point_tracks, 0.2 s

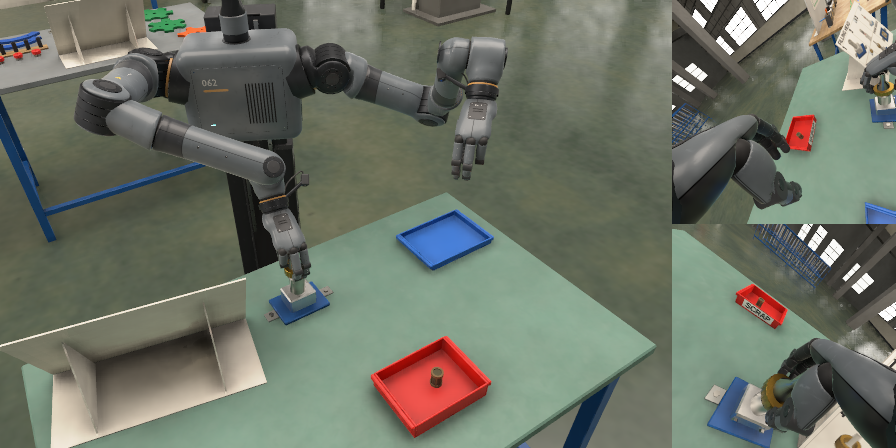R -91 95 1232, 3 79 62, 40 56 -73, 45, tips 17 13 123, 26 75 124, 6 74 124, -14 43 56. L 265 -122 1138, 4 79 61, 28 -60 75, 44, tips 17 -16 124, 26 -77 125, 6 -77 124, -13 -40 67. Base. Camera 960, -3 -78 -62
0: (290.6, 223.0, 1.158)
1: (290.0, 256.3, 1.256)
2: (299.8, 273.9, 1.208)
3: (0.017, 0.013, 0.123)
4: (0.026, 0.075, 0.124)
5: (0.006, 0.074, 0.124)
6: (-0.014, 0.043, 0.056)
10: (468.4, 111.7, 1.064)
11: (463.8, 156.6, 1.162)
12: (460.4, 172.5, 1.113)
13: (0.017, -0.016, 0.124)
14: (0.026, -0.077, 0.125)
15: (0.006, -0.077, 0.124)
16: (-0.013, -0.040, 0.067)
base: (0.000, 0.000, 0.000)

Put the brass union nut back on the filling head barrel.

0: (291.3, 223.2, 1.159)
1: (293.3, 258.0, 1.252)
2: (297.5, 272.3, 1.214)
3: (0.020, 0.046, 0.115)
4: (0.025, 0.058, 0.121)
5: (0.006, 0.058, 0.119)
6: (-0.013, 0.043, 0.056)
10: (468.5, 111.7, 1.064)
11: (463.8, 156.7, 1.162)
12: (460.5, 172.6, 1.113)
13: (0.017, -0.016, 0.123)
14: (0.026, -0.076, 0.125)
16: (-0.013, -0.040, 0.066)
